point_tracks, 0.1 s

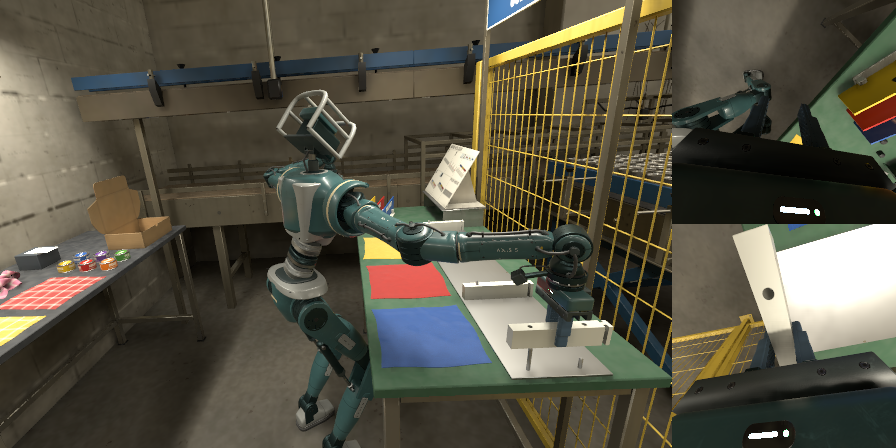R 461 234 720, 7 95 32, 2 -32 95, 24. L -19 -119 1715, 6 96 29, 94 -15 30, 42. Base. Camera 559, -7 -95 -30
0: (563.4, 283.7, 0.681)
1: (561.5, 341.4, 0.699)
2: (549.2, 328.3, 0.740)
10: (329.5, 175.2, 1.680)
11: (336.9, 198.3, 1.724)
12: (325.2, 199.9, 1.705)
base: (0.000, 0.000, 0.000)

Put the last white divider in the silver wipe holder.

0: (566.9, 285.0, 0.685)
1: (561.6, 338.6, 0.714)
2: (555.9, 332.6, 0.733)
10: (329.5, 175.2, 1.680)
11: (336.9, 198.3, 1.724)
12: (325.2, 199.9, 1.706)
